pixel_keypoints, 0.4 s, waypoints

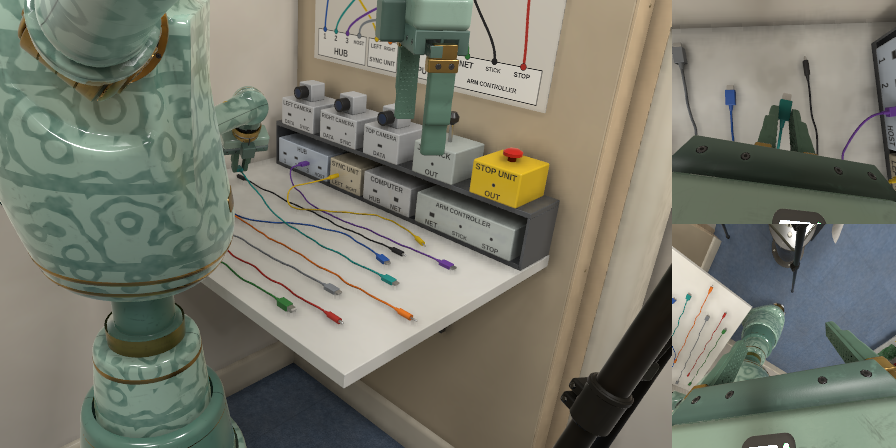R 79 -98 589, -4 90 43, 10 43 -90, 110. L -243 -146 1533, -23 58 78, 91 -15 38, 16. Base. Camera 611, 4 -90 -43

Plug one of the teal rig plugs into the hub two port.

R593152500 L411342530420392527412392536 B500500500
